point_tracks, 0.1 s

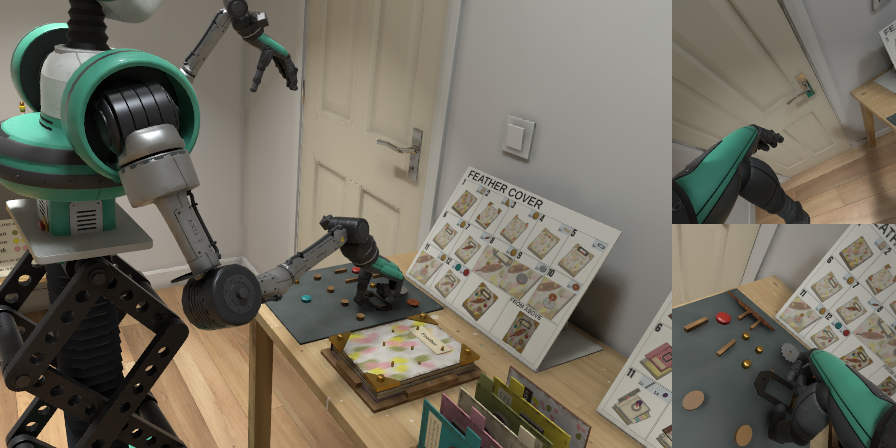R 86 170 1312, -9 92 38, 83 -14 54, 21, tips 17 21 107, 17 69 107, 6 44 73, -10 40 65, -21 39 59. L -158 -353 1551, -7 92 38, -81 17 -56, 96, tips 15 12 123, 21 -106 124, 4 -106 125, -13 -107 122, -28 -104 102. Base. Camera 651, 7 -92 -38
0: (381.0, 251.5, 1.266)
1: (367.1, 303.3, 1.301)
2: (382.0, 299.4, 1.323)
3: (0.017, 0.021, 0.107)
4: (0.017, 0.069, 0.107)
5: (0.006, 0.044, 0.073)
6: (-0.010, 0.040, 0.065)
7: (-0.021, 0.039, 0.059)
10: (274.8, 37.0, 1.506)
11: (253.4, 86.5, 1.518)
12: (292.7, 84.7, 1.583)
13: (0.015, 0.012, 0.123)
14: (0.021, -0.106, 0.124)
15: (0.004, -0.106, 0.125)
16: (-0.013, -0.107, 0.122)
17: (-0.028, -0.104, 0.102)
base: (0.000, 0.000, 0.000)

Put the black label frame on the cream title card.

0: (381.1, 250.9, 1.266)
1: (370.0, 302.1, 1.304)
2: (379.3, 299.6, 1.318)
3: (0.018, 0.036, 0.102)
4: (0.019, 0.056, 0.102)
5: (0.006, 0.044, 0.070)
6: (-0.010, 0.040, 0.062)
7: (-0.020, 0.040, 0.056)
10: (274.9, 37.0, 1.506)
11: (253.4, 86.5, 1.518)
12: (292.7, 84.7, 1.583)
